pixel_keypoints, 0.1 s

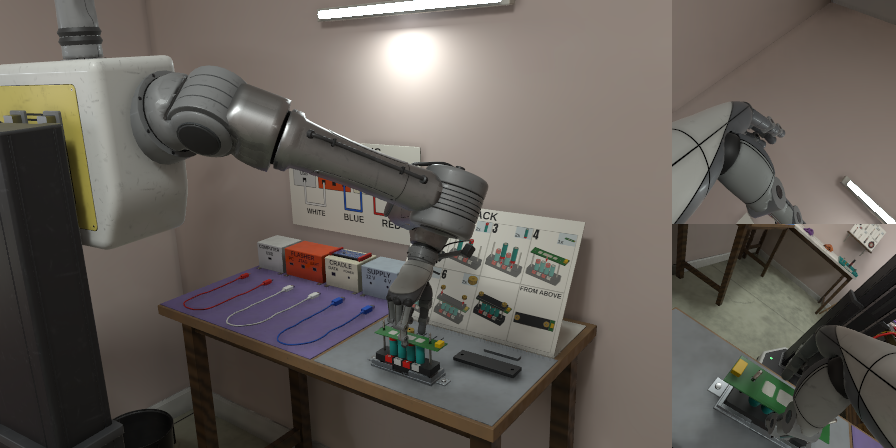R 159 225 1299, 7 96 27, -65 25 -72, 30, tips 13 19 134, 16 83 136, 6 47 80, -11 43 71. L -427 -361 1582, 91 -31 28, 41 56 -72, 104, tips 9 10 133, 25 -112 135, 7 -113 135, -11 -113 131. Base. Camera 662, -6 -96 -27

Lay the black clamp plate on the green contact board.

R577573496585650495571660500t500500500i500500500m500500500r500500500 L281300500334297500323268500 B500500500
